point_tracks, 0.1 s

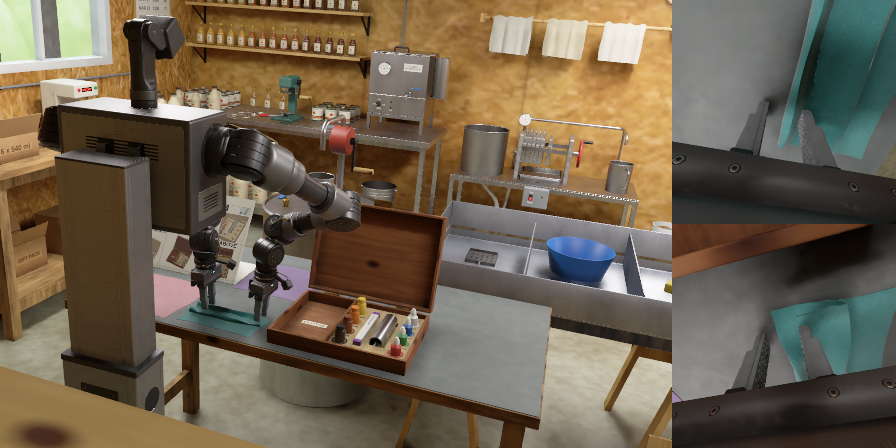R -232 280 1948, -15 94 31, -34 25 -91, 33. L -404 251 2003, 1 96 27, -34 26 -90, 33. Base. Camera 924, 6 -94 -32
0: (264.1, 278.4, 1.911)
1: (263.4, 310.6, 1.972)
2: (255.6, 317.1, 1.924)
10: (204.9, 266.3, 1.971)
11: (202.9, 305.2, 1.979)
12: (211.8, 299.0, 2.027)
base: (0.000, 0.000, 0.000)

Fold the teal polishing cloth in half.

0: (263.9, 278.9, 1.910)
1: (263.0, 311.3, 1.970)
2: (255.8, 317.4, 1.925)
10: (204.7, 266.7, 1.970)
11: (203.1, 305.4, 1.980)
12: (211.3, 299.6, 2.025)
